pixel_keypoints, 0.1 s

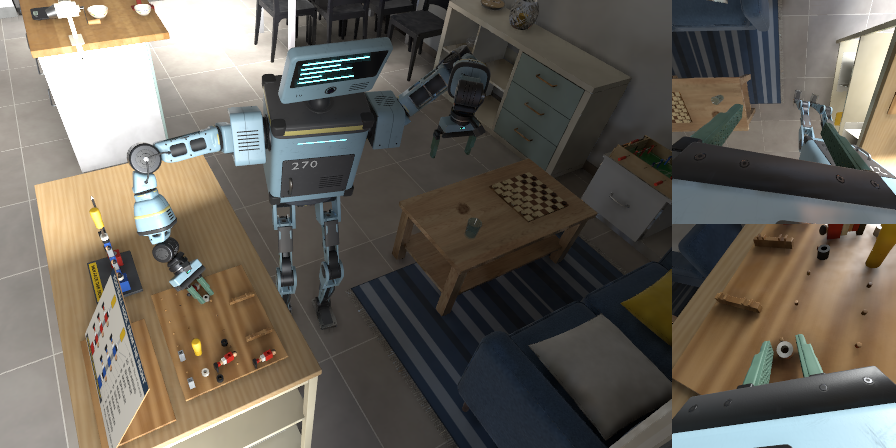R -448 248 1649, 57 78 25, -52 58 -63, 33. L 364 -231 1523, -8 70 71, -97 13 -23, 110. Base. Camera 1403, 8 -70 -71

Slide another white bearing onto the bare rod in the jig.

R348567500372603494368609506 L622342500 B500500500
